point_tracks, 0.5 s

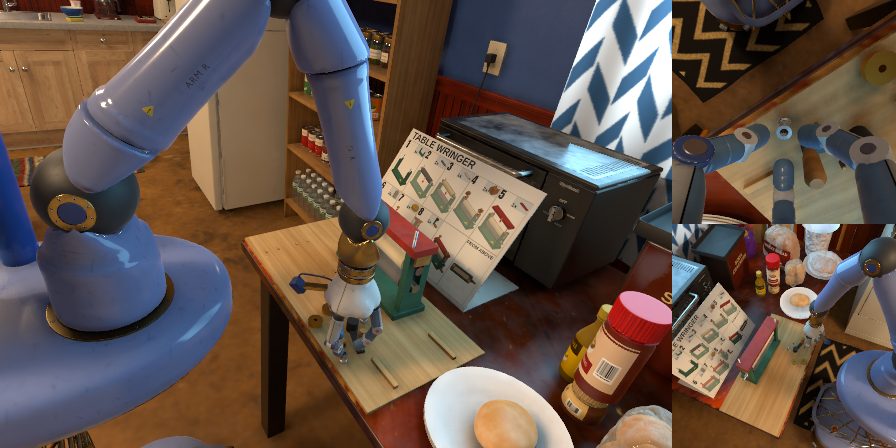R 17 206 726, -9 85 51, 54 -39 75, 27, tips 0 -22 147, 18 11 147, -18 10 147. Base. Camera 606, 9 -85 -51
0: (352.5, 287.1, 0.664)
1: (337.5, 348.2, 0.708)
2: (351.3, 332.3, 0.743)
3: (0.000, -0.022, 0.147)
4: (0.018, 0.011, 0.147)
5: (-0.018, 0.010, 0.147)
base: (0.000, 0.000, 0.000)

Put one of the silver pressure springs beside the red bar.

0: (351.7, 295.0, 0.672)
1: (337.7, 354.4, 0.718)
2: (350.4, 339.5, 0.750)
3: (0.000, -0.019, 0.147)
4: (0.015, 0.009, 0.147)
5: (-0.015, 0.009, 0.147)
